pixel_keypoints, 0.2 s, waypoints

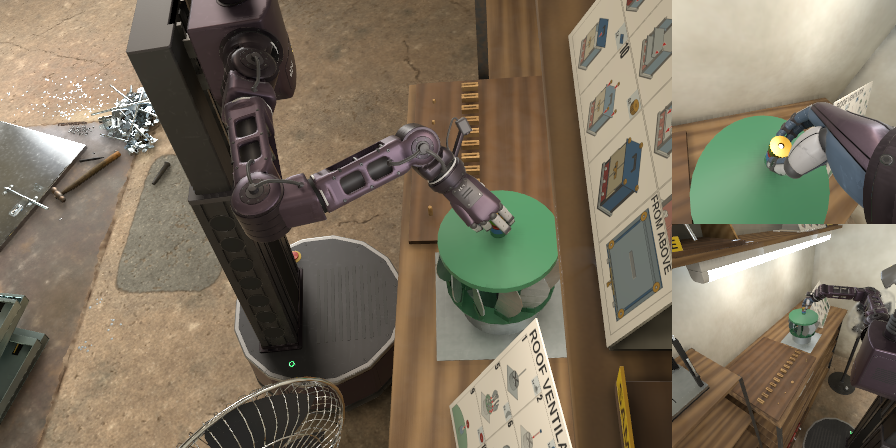R 272 -12 1351, 47 37 80, 55 59 -59, 27, tips 13 19 104, 19 60 105, 5 59 105, -8 34 50, -18 33 45. Base. Camera 1356, -18 -61 -77

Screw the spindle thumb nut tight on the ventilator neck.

R650441493646482496672493503t500500500i500499500m500500500l501500500 B500500500
